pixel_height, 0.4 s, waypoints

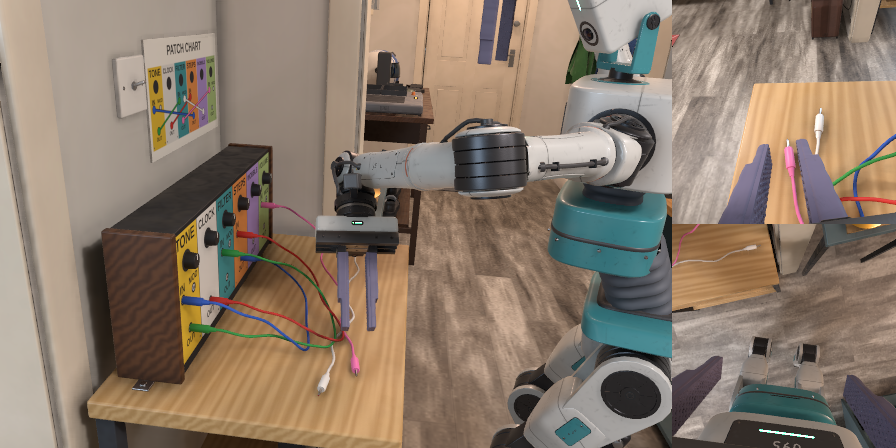R 319 72 1178, 0 100 0, 47 0 88, 128. L 50 432 740, 3 70 -72, -100 0 -4, 27. Camera 499, 1 35 94, 100 -4 0

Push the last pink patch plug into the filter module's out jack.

L354355016500500500500
